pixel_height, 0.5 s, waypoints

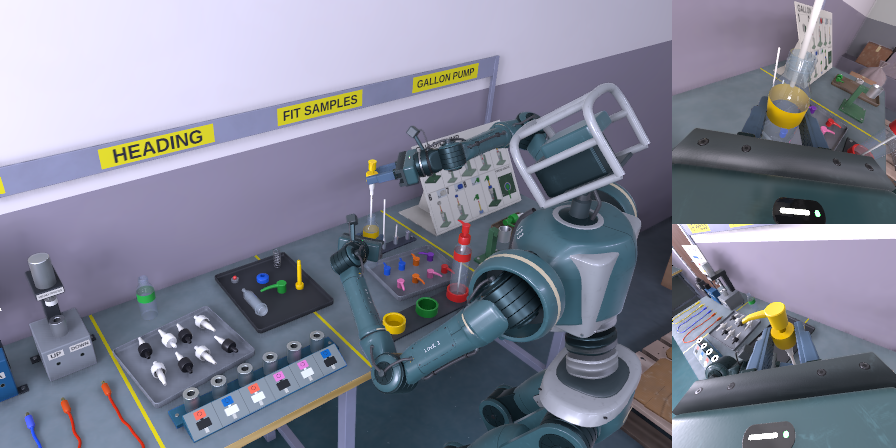R 97 693 1400, -92 36 17, 18 -1 98, 30. L 102 883 1408, 35 24 90, 93 0 -36, 41. Base. Camera 1052, 0 51 86, 100 0 0

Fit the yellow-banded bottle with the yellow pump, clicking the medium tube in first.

R371198291500500500471 L371236169500500500490 B500500500
